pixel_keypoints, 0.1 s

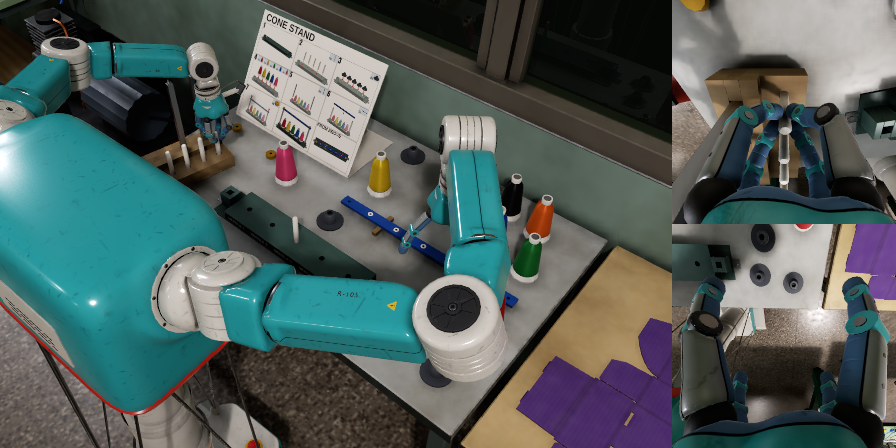R 181 34 1037, 0 70 72, 8 72 -69, 126, tips 0 -73 123, 72 0 123, 0 72 123, -72 0 123. L -304 -225 1633, 2 69 73, 99 11 -12, 11, tips 0 12 123, 10 0 124, 0 -12 123, -14 0 123. Base. Camera 1116, -1 -69 -72

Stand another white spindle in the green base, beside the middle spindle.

R620449500i500500500m500500500r500500500 L373308500384367500376366500t500499500i496500499m500504500r503500500
